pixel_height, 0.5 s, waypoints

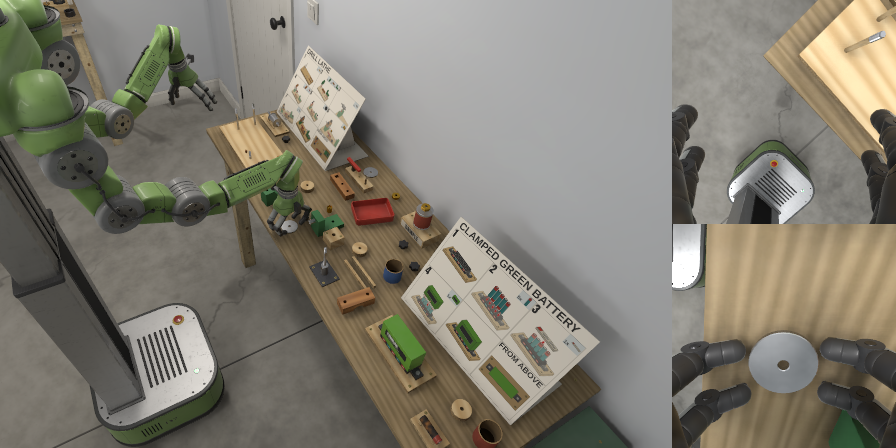R -103 1106 1003, 0 100 0, 73 0 68, 50, tips 18 -33 132, 18 33 132, -18 33 132, -18 -33 132. L -469 926 1427, 10 98 18, 96 -5 -27, 126, tips 18 74 147, 18 -74 147, -18 -74 147, -18 74 147. Base. Camera 1113, 3 74 68, 100 -4 0

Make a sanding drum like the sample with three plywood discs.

R289226000500500499496t500503499i500497499m500497499r500503499 L192100187 B500500500
